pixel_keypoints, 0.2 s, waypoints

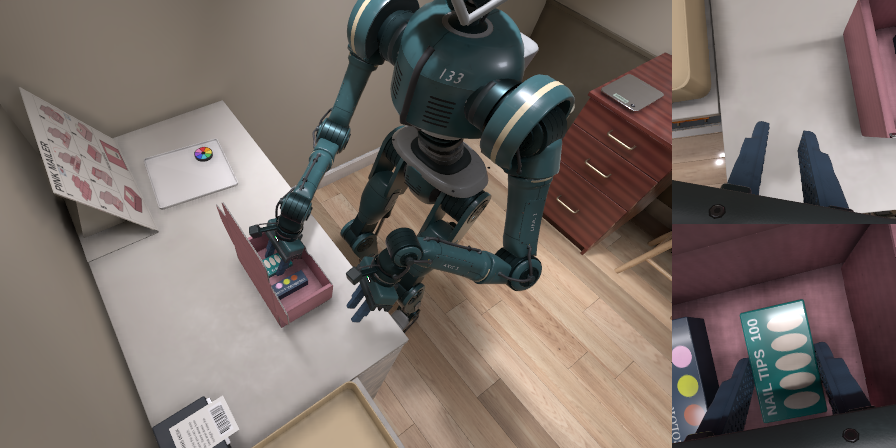R -164 104 1093, -34 68 65, -55 -71 44, 51. L 43 194 916, -43 72 55, -26 -68 69, 26. Base. Camera 977, 5 -58 -81

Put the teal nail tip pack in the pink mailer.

R450513505444569507433544503 L544576500515615500521640500 B500500500
